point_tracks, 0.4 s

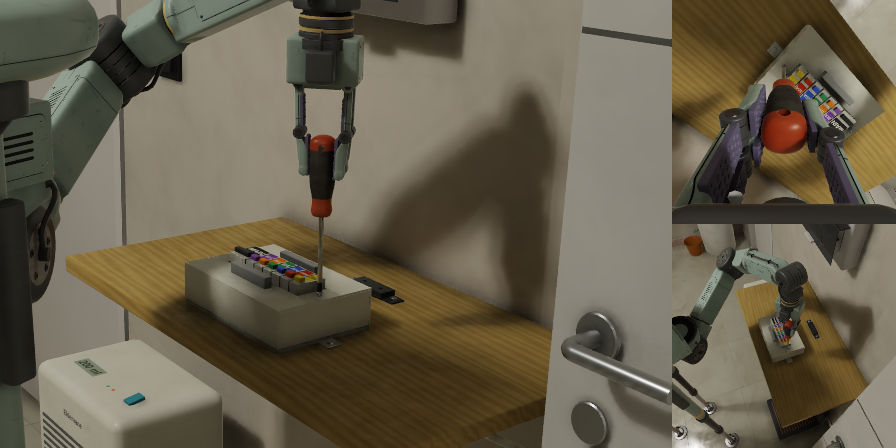R -16 -76 1334, -3 96 29, -99 -7 13, 30. Base. Camera 543, 3 -96 -29
0: (324.6, 58.5, 1.299)
1: (342.7, 160.5, 1.331)
2: (301.3, 157.9, 1.337)
base: (0.000, 0.000, 0.000)

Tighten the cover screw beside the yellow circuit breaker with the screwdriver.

0: (326.4, 61.9, 1.301)
1: (331.3, 166.3, 1.318)
2: (316.7, 158.9, 1.352)
